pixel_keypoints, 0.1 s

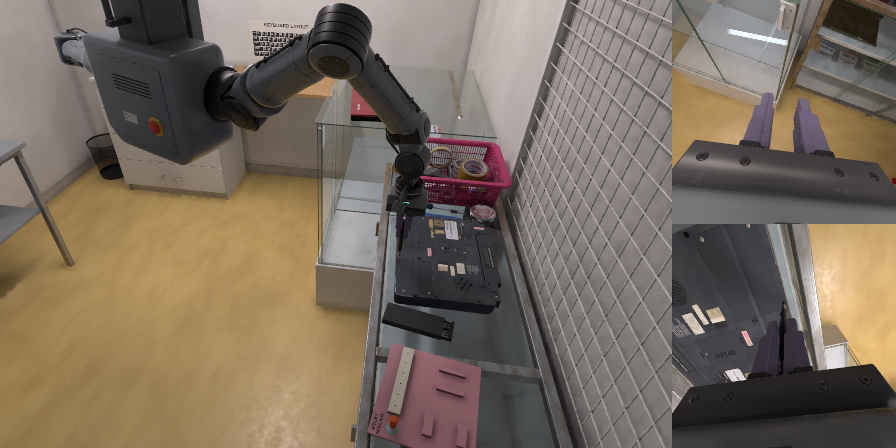R 172 20 1094, -2 80 60, -97 -15 16, 9. L -395 -495 1622, 73 52 44, 4 60 -80, 26. Base. Camera 1758, 2 -80 -60

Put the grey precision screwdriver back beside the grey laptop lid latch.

R571452499568509503561511495 L370276500 B500500500
